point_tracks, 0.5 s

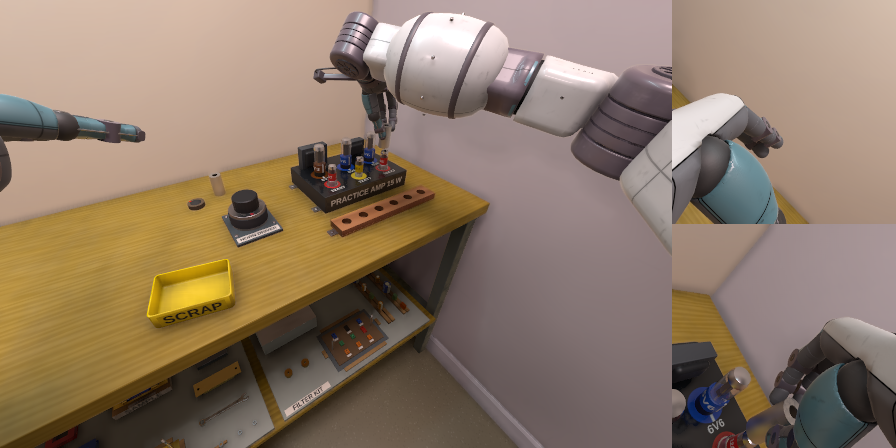R 131 -257 738, 28 71 64, 42 -69 59, 20, tips 22 36 153, 34 76 154, 9 78 154. L -331 -124 354, 17 -30 94, 98 16 -13, 119, tips 21 13 152, 30 -130 154, 6 -130 154. Base. Head -14 38. Camera 416, 0 -79 -61
0: (375.5, 80.6, 0.661)
1: (381.4, 131.0, 0.726)
2: (386.1, 123.7, 0.750)
3: (0.022, 0.036, 0.153)
4: (0.034, 0.076, 0.154)
5: (0.009, 0.078, 0.154)
10: (-65.2, 121.9, 0.241)
11: (125.8, 132.6, 0.345)
12: (33.1, 120.5, 0.363)
13: (0.021, 0.013, 0.152)
14: (0.030, -0.130, 0.154)
15: (0.006, -0.130, 0.154)
base: (0.000, 0.000, 0.000)
head: (-0.252, 0.660)

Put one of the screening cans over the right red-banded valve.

0: (376.1, 89.2, 0.677)
1: (382.9, 136.9, 0.743)
2: (385.9, 132.4, 0.758)
3: (0.025, 0.067, 0.142)
4: (0.031, 0.062, 0.149)
5: (0.008, 0.064, 0.148)
10: (-65.6, 122.0, 0.241)
11: (125.6, 132.7, 0.345)
12: (32.8, 120.6, 0.362)
